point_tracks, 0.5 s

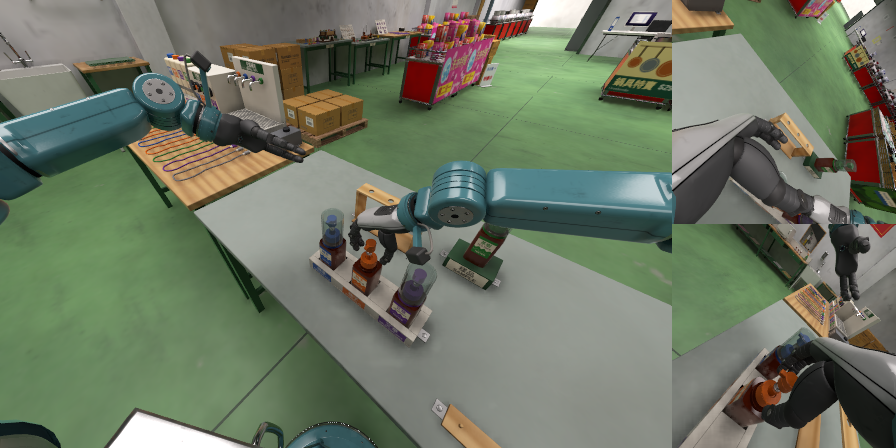R 75 58 479, 0 71 70, -74 -47 48, 49, tips 15 15 124, 24 79 126, 6 78 125. L -93 -150 453, 91 38 -14, -18 7 -98, 80, tips 15 1 125, 24 -94 125, 7 -95 126. Base. Head 12 45. Camera 1342, 0 -71 -70
0: (377.2, 207.7, 0.395)
1: (383.4, 259.0, 0.463)
2: (357.2, 242.0, 0.495)
3: (0.015, 0.015, 0.124)
4: (0.024, 0.079, 0.126)
5: (0.006, 0.078, 0.125)
10: (238.6, 129.4, 0.470)
11: (278.6, 141.5, 0.404)
12: (297.7, 154.4, 0.502)
13: (0.015, 0.001, 0.125)
14: (0.024, -0.094, 0.125)
15: (0.007, -0.095, 0.126)
base: (0.000, 0.000, 0.000)
head: (0.210, 0.778)

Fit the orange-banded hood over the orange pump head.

0: (375.4, 217.5, 0.411)
1: (381.4, 265.5, 0.480)
2: (356.4, 248.7, 0.512)
4: (0.024, 0.078, 0.125)
10: (238.5, 129.3, 0.470)
11: (278.5, 141.4, 0.404)
12: (297.6, 154.3, 0.502)
13: (0.015, 0.000, 0.125)
14: (0.024, -0.095, 0.125)
